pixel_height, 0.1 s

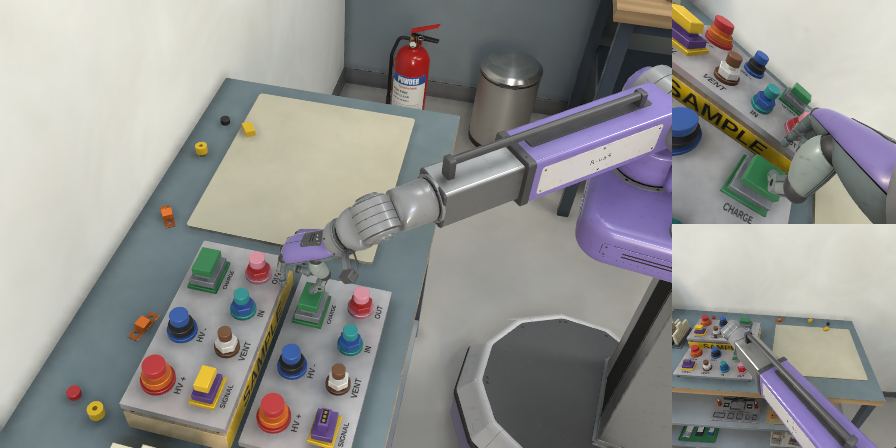R -59 997 802, -9 100 2, -96 -9 26, 21, tips 15 20 120, 16 76 123, 6 36 87, -9 31 79, -18 32 70. Base. Camera 1086, 1 72 69, 100 -1 0

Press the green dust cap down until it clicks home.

R296283090501500502498t500500502i500496500m500499500r500500499l500500500 B500500500
